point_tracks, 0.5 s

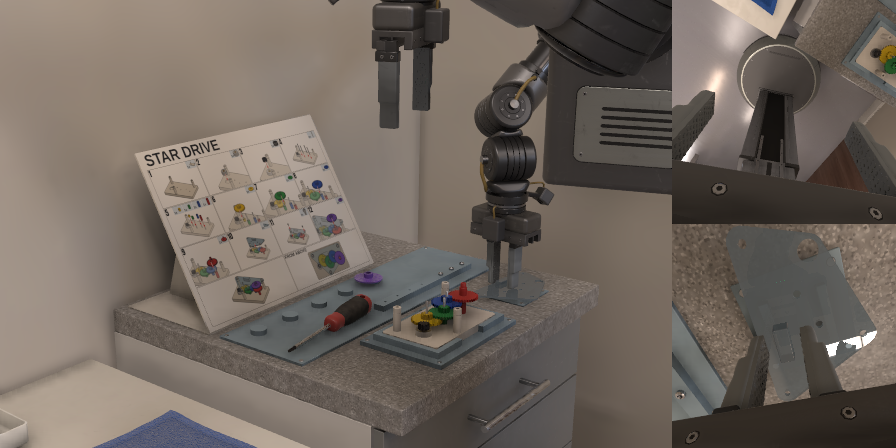R 284 92 1682, 1 96 29, 71 20 -67, 28. L 81 -133 1140, 0 96 29, 37 -27 89, 110. Camera 593, 0 -96 -29
0: (505.3, 209.1, 1.648)
1: (490.7, 273.8, 1.698)
2: (514.0, 280.4, 1.666)
10: (406.8, 0.6, 1.106)
11: (421.5, 98.5, 1.198)
12: (387.1, 117.1, 1.082)

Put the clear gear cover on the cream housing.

0: (505.6, 209.1, 1.648)
1: (497.6, 275.7, 1.689)
2: (507.4, 278.5, 1.676)
10: (407.1, 0.6, 1.106)
11: (421.7, 98.5, 1.198)
12: (387.3, 117.0, 1.082)
